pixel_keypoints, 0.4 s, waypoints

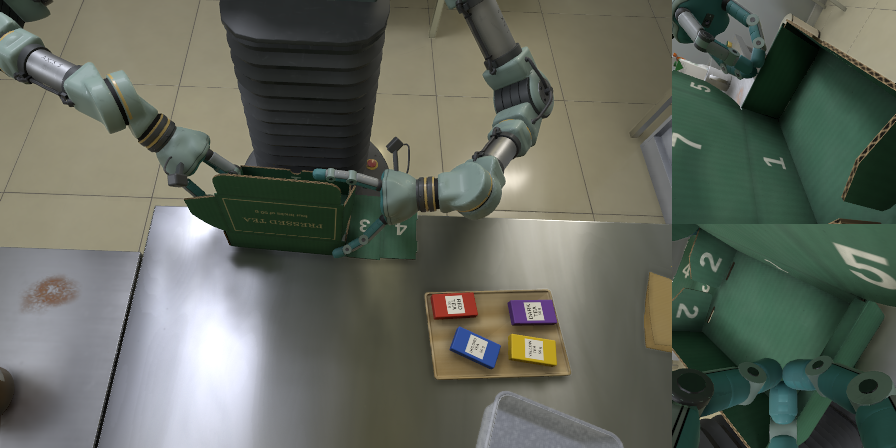R -179 -57 814, 64 53 55, -73 22 65, 2, tips 0 -10 145, 7 4 145, -8 4 144. L -4 -40 814, -96 6 26, 20 -51 84, 142, tips 0 90 142, 72 -42 146, -79 -47 141. Base. Camera 789, 2 -45 -89

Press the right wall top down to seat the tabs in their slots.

R345389500403450502397453498t500502499i498499499m502499499 L564458500505435500487501501t500498501i498501500m503504502 B500500500
